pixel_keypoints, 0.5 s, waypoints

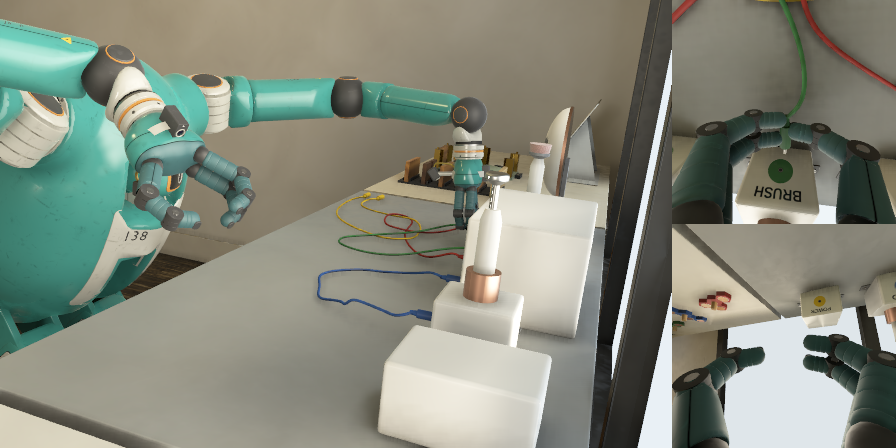R -125 -1 706, 58 73 -35, 64 -15 75, 37, tips 0 -28 129, 12 27 130, -12 27 130. L 272 13 1383, 2 99 13, 37 -13 92, 3, tips 0 13 129, 12 -6 130, -12 -8 131. Base. Camera 1189, 8 -96 -25

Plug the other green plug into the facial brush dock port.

R325379500361502503400491498t500500500i500500500m500500500 L639420493637507492635508496t500477481i500520486m500522484 B500500500
